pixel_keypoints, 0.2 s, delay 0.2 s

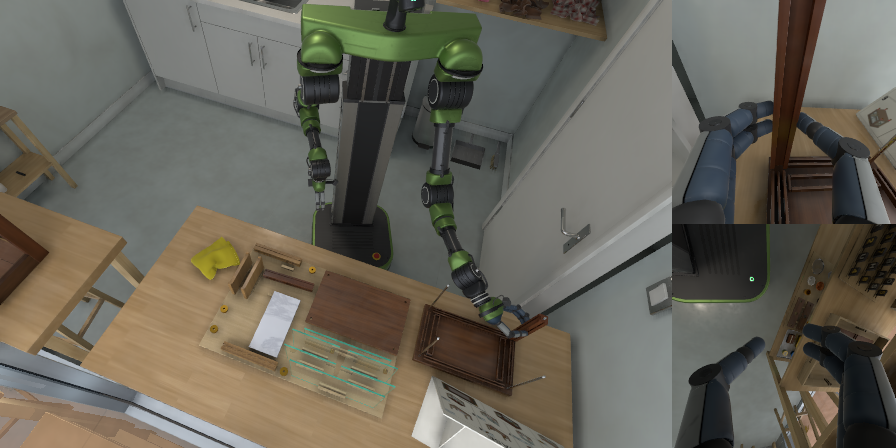R -77 -91 1600, -1 78 63, 17 62 -77, 42, tips 0 -30 146, 12 29 146, -12 29 146. L 605 331 1128, 88 47 -4, -41 74 -53, 20, tips 0 19 145, 12 -18 146, -12 -17 146. Base. Camera 2038, 6 -55 -83

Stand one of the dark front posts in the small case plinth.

R482435500481464497483474503t500500500i500500500m500500500 L650626508683657511684647504t500475489i500521491m500521491 B500500500
